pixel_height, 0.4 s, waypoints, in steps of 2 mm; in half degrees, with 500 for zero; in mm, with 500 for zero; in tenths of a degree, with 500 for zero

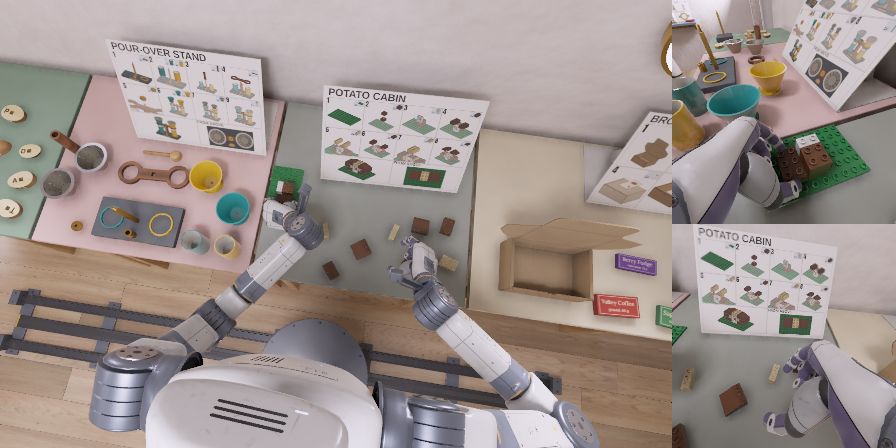R 161 968 182, -41 89 22, 46 0 89, 40, tips 15 9 124, 15 84 125, 6 44 74, -10 40 66, -22 39 59. L -157 1079 365, 9 85 53, 99 0 -16, 25, tips 16 -19 124, 15 -75 125, 7 -45 63, -10 -43 56, -22 -41 51. Base. Camera 1904, 0 96 27, 100 0 0

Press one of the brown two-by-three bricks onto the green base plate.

R397254468500500500499t500500500i501500500m500500499r500500499l501500500 L282203407498500500485t503458483i507544481m500500500r500500500l500500500 B500500500
